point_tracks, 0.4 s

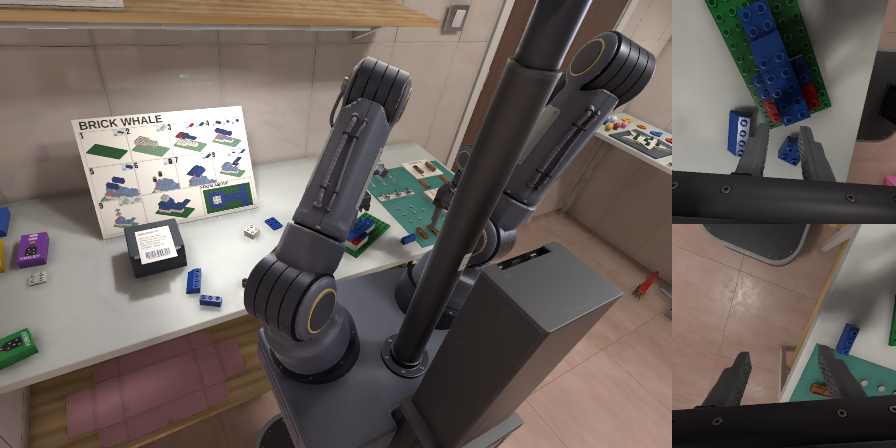R 294 19 1033, -13 76 63, -80 -46 39, 66. L 30 -7 1064, -13 76 64, 44 62 -65, 29. Base. Camera 1551, 13 -76 -63
0: (460.7, 193.8, 0.957)
1: (460.3, 237.9, 1.016)
2: (431.1, 222.9, 1.049)
10: (352.8, 184.3, 0.988)
11: (350.1, 225.8, 1.049)
12: (342.0, 214.9, 1.080)
base: (0.000, 0.000, 0.000)

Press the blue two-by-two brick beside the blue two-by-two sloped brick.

10: (335.2, 199.3, 0.973)
11: (330.1, 240.9, 1.031)
12: (328.6, 228.9, 1.068)
